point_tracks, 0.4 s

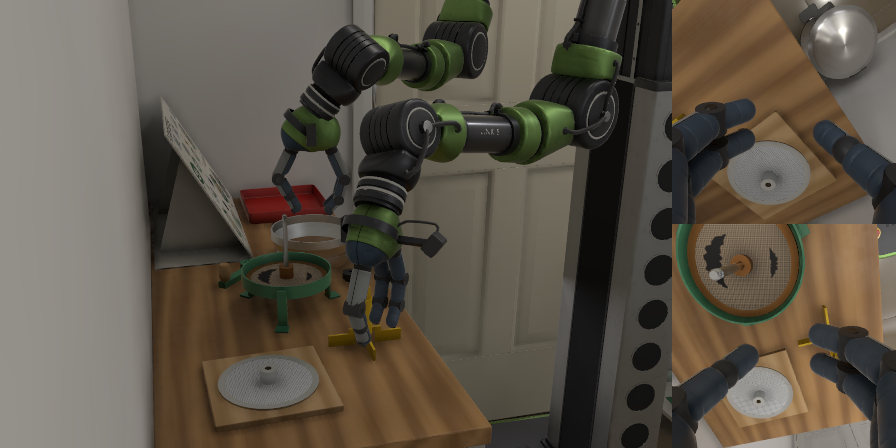R -37 -33 1176, 1 94 33, 100 -3 4, 34, tips 0 -26 145, 12 25 147, -12 25 147. L 47 121 916, 1 94 33, -47 30 -83, 39, tips 0 29 146, 12 -28 147, -12 -27 147. Base. Camera 569, -1 -94 -34
0: (309.8, 126.7, 1.136)
1: (294.4, 202.3, 1.174)
2: (328.9, 201.3, 1.177)
3: (0.000, -0.026, 0.145)
4: (0.012, 0.025, 0.147)
5: (-0.012, 0.025, 0.147)
10: (373.5, 230.1, 0.876)
11: (362.4, 332.1, 0.891)
12: (383.2, 312.3, 0.941)
13: (0.000, 0.029, 0.146)
14: (0.012, -0.028, 0.147)
15: (-0.012, -0.027, 0.147)
base: (0.000, 0.000, 0.000)

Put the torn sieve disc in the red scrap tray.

0: (281.0, 120.3, 1.180)
1: (267.4, 191.0, 1.230)
2: (300.0, 194.4, 1.211)
3: (0.000, -0.028, 0.145)
4: (0.012, 0.027, 0.147)
5: (-0.012, 0.027, 0.147)
10: (299.4, 244.2, 0.943)
11: (284.6, 337.0, 0.963)
12: (317.7, 321.3, 1.004)
15: (-0.012, -0.028, 0.147)
